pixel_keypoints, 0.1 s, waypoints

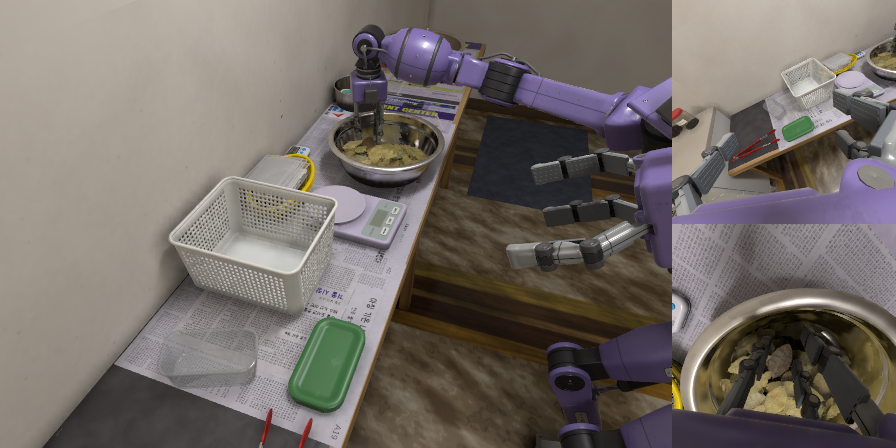R 89 -256 1295, 3 77 63, 100 -7 3, 38. L 198 0 482, -77 13 63, 52 -44 73, 128. Camera 722, -1 -76 -65

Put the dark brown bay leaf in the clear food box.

R531302499521362499541362500
